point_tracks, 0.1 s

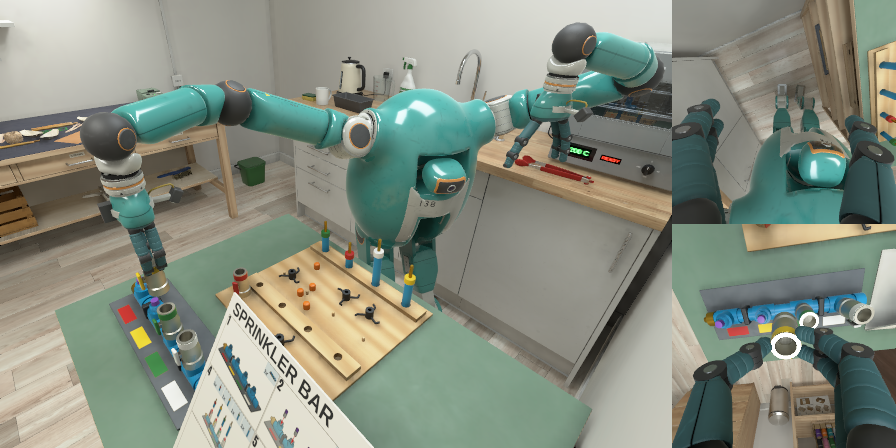R -344 67 665, -1 85 53, 63 42 -66, 23, tips 0 -20 145, 12 19 146, -12 20 147. L 455 -151 821, -2 84 54, -94 17 -30, 126, tips 0 75 145, 12 -74 147, -12 -74 147. Base. Camera 635, 2 -84 -53
0: (130.3, 202.5, 0.602)
1: (145.8, 253.9, 0.680)
2: (152.5, 265.2, 0.651)
3: (0.000, -0.020, 0.145)
4: (0.012, 0.019, 0.146)
5: (-0.012, 0.020, 0.147)
10: (552.4, 102.9, 0.757)
11: (508.9, 160.4, 0.800)
12: (558.6, 153.2, 0.843)
13: (0.000, 0.075, 0.145)
14: (0.012, -0.074, 0.147)
15: (-0.012, -0.074, 0.147)
base: (0.000, 0.000, 0.000)

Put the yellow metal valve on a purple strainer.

0: (115.9, 211.9, 0.620)
1: (134.9, 262.1, 0.694)
2: (135.8, 270.4, 0.674)
3: (0.000, -0.005, 0.139)
4: (0.012, 0.009, 0.142)
5: (-0.012, 0.007, 0.142)
10: (552.2, 103.0, 0.757)
11: (508.7, 160.5, 0.800)
12: (558.5, 153.2, 0.843)
